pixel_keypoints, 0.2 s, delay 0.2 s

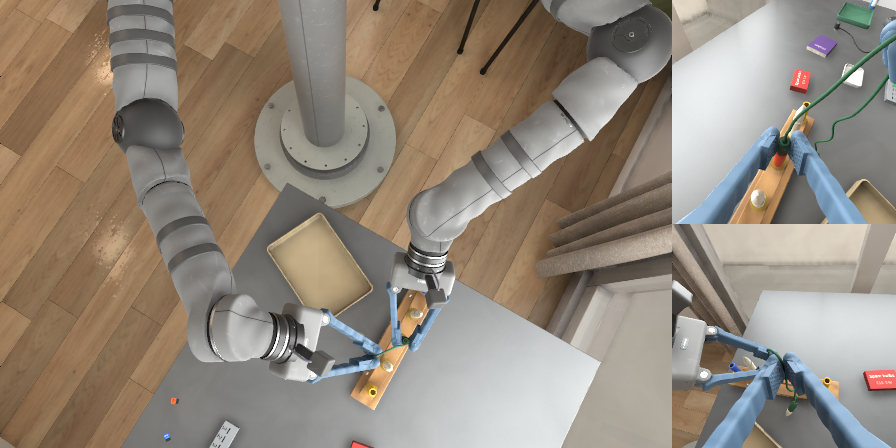R 52 204 772, 78 29 56, -22 96 -19, 1. L 124 204 879, -13 88 46, -98 -18 6, 12. Camera 1826, -1 -20 -98

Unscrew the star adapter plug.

R471676500533686499531702501 L552591501562673498572667502
